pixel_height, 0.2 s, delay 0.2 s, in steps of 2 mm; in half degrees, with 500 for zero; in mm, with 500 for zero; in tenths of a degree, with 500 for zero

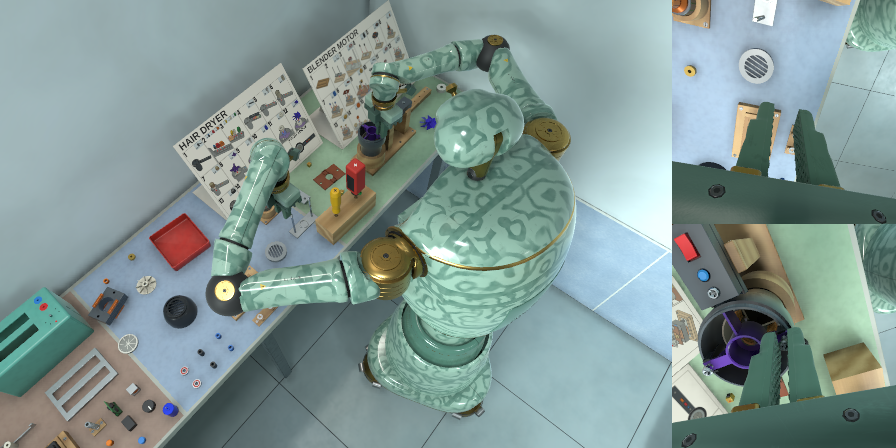R 96 1067 939, 0 100 0, 63 0 -78, 8. L -170 981 614, 0 100 0, 75 0 -66, 18. Base. Camera 2029, -3 86 50, 100 4 0

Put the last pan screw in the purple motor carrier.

R380132479500500500499 L282210524 B500500500
